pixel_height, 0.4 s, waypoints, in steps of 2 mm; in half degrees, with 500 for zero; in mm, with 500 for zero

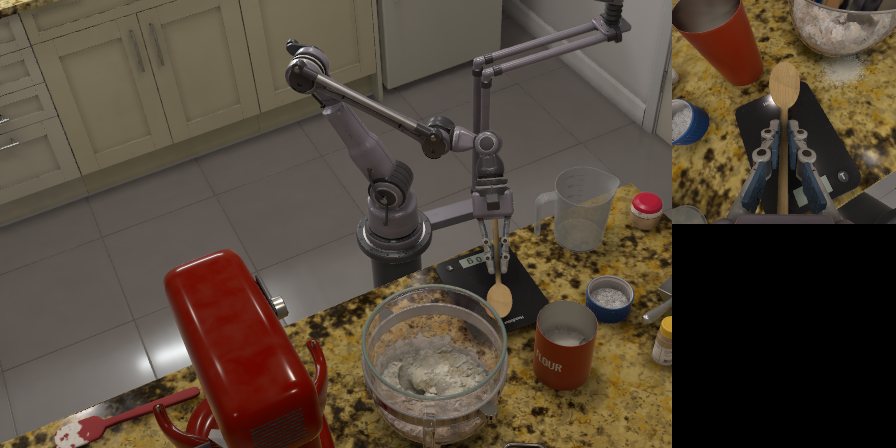R 191 1339 1215, 1 77 -64, -99 9 9, 9. Camera 2345, -7 70 71, 100 9 0

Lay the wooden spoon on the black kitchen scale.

R494279478496498504491
